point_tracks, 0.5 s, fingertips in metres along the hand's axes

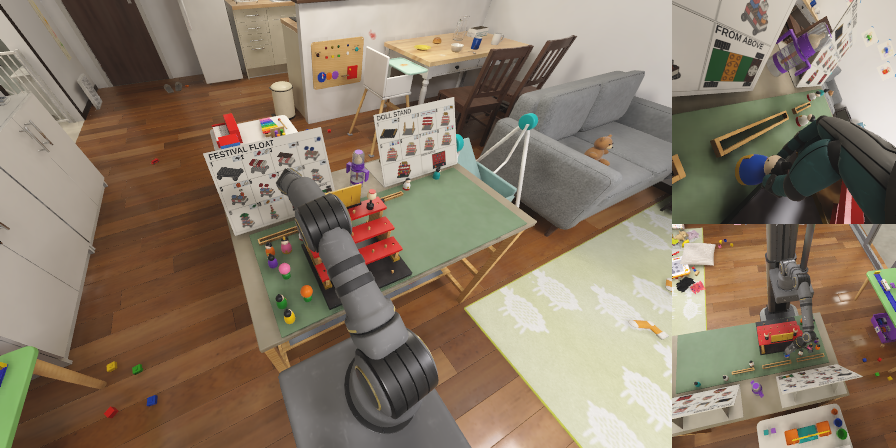R -31 -32 892, 16 78 60, 74 -50 45, 13, tips 13 21 104, 13 56 105, 6 37 54. Base. Camera 728, 0 -67 -74
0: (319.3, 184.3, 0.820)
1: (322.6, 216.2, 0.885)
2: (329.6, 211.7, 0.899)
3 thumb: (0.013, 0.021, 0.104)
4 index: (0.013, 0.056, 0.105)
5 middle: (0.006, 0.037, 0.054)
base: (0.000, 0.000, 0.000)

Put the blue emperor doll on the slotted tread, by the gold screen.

0: (316.8, 151.4, 0.721)
1: (323.2, 188.7, 0.791)
2: (327.5, 185.6, 0.801)
3 thumb: (0.014, 0.028, 0.103)
4 index: (0.013, 0.050, 0.104)
